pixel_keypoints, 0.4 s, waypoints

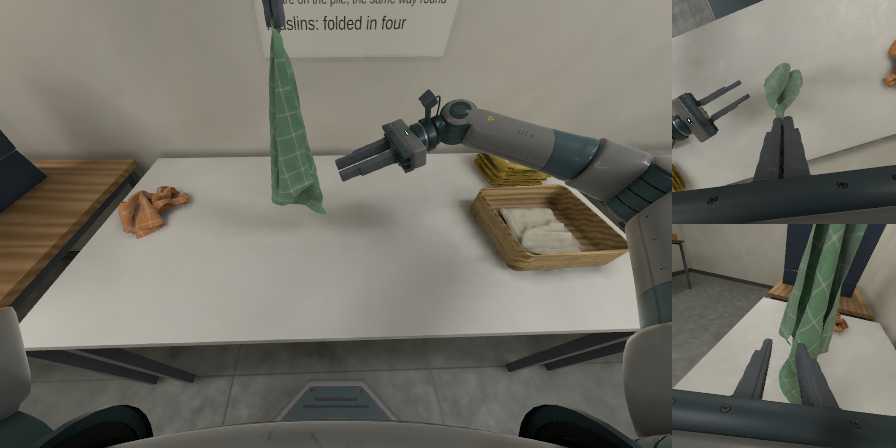R 17 -125 523, -93 36 12, -20 -74 64, 33. L -96 -327 362, 0 66 76, -99 -12 10, 2. Base. Head 0 49. Camera 576, 0 -66 -75

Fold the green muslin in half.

R554386500507426497502406497 L420080505435189504444190502 B500500500 E500499
